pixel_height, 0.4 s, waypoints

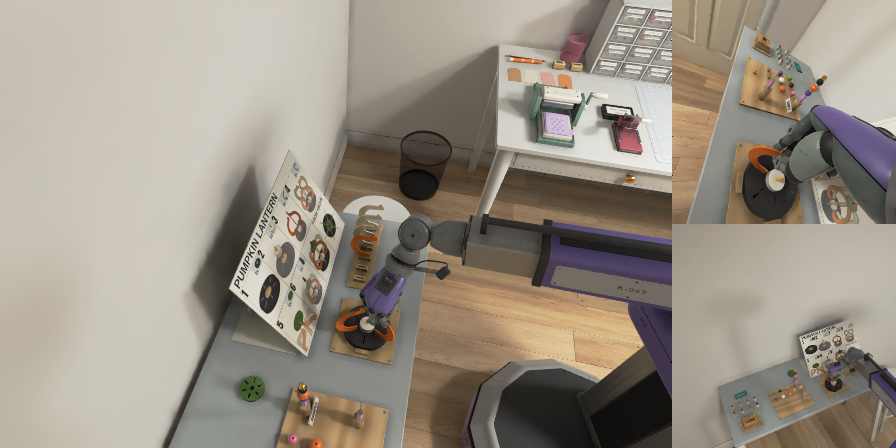R 115 956 490, 2 100 -2, -66 0 -75, 0, tips 15 41 122, 23 55 121, 6 55 123, -8 29 65, -17 31 58. Base. Camera 1070, 1 78 63, 100 -1 0

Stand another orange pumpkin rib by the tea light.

R382319112500500500503t500498500i500501500m500501500r499500500l501500500
